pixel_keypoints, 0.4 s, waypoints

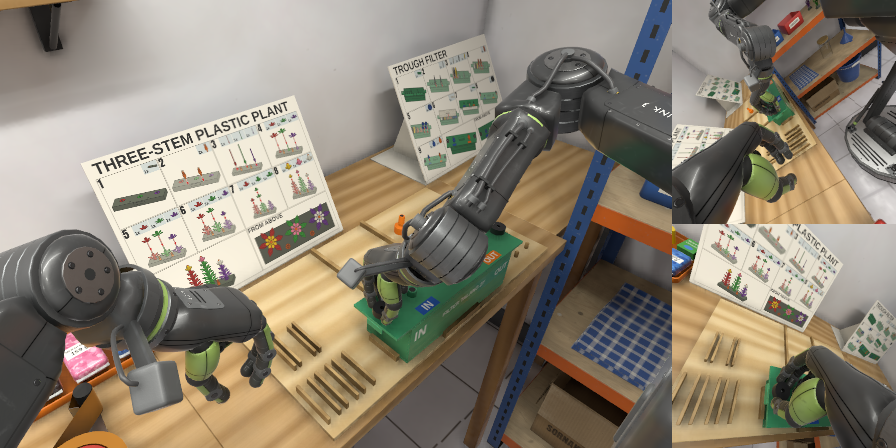R 67 123 674, -1 80 60, -34 -56 75, 20, tips 15 29 124, 22 64 125, 4 64 124, -13 59 122, -28 62 109. L -102 162 474, 1 80 59, -73 41 -54, 20, tips 15 -30 124, 24 -64 126, 6 -65 126, -10 -40 66, -21 -39 60. Base. Camera 614, 0 -80 -60

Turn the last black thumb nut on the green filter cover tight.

R548529500543632508544614493t503515496i499490497m501498500r500500500l500501500 L382610499386749501414719496t500500500i500501500m500500500r500500500l500500500 B500500500
